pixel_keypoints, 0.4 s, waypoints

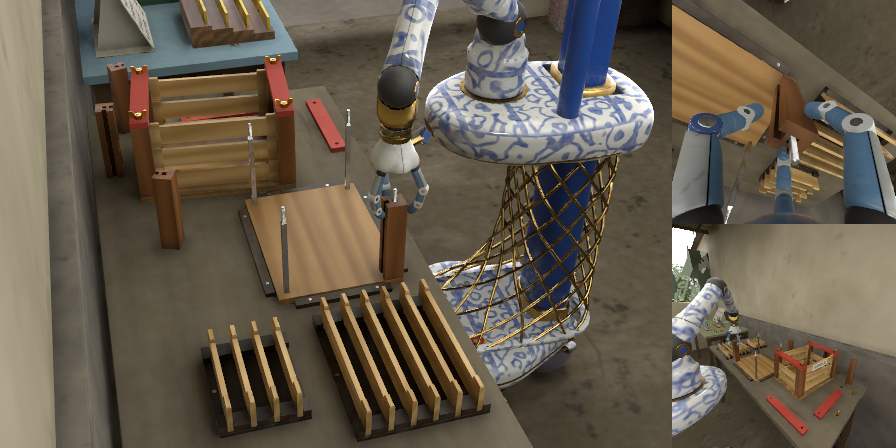R 110 -38 1725, 0 82 57, 30 54 -79, 54, tips 0 -35 146, 31 17 147, -31 17 147. Base. Camera 1953, 0 -80 -59

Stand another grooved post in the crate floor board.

R559373490549438492563471490t500497500i502502500m498502500
